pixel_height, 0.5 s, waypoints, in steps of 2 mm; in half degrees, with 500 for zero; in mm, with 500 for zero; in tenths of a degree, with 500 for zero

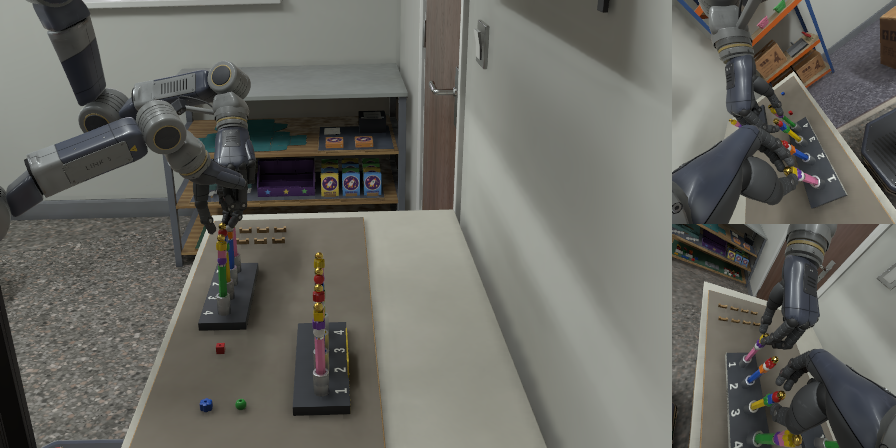R -222 524 1245, 0 100 0, 65 0 76, 24, tips 15 27 124, 24 66 125, 7 67 125, -10 40 66, -21 39 59. L -220 525 1356, 0 100 0, -11 0 99, 11, tips 19 -33 124, 24 -58 126, 5 -59 125, -9 -40 58, -21 -39 53. Base. Camera 1462, -1 39 92, 100 3 0

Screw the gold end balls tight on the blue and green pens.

R219222469500500500501t500500500i500500500m500500500r500500500l499500500 L229200468500500500514t497506500i500491499m501493500r500501506l500500504 B500500500
